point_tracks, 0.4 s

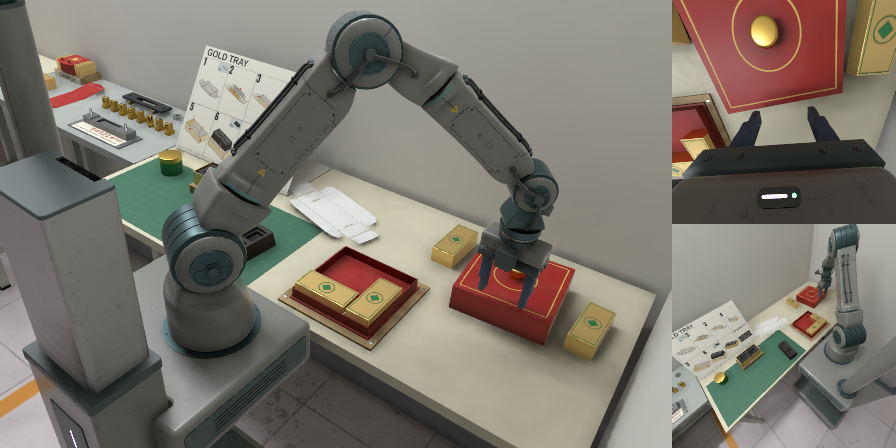R 304 123 1059, -5 83 56, 78 38 -50, 67. Base. Camera 777, 3 -83 -56
0: (516.4, 236.7, 0.993)
1: (480.4, 280.5, 1.081)
2: (524.5, 301.1, 1.038)
base: (0.000, 0.000, 0.000)

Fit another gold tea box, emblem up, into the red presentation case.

0: (589.0, 245.9, 0.979)
1: (547.2, 289.3, 1.068)
2: (594.6, 310.5, 1.024)
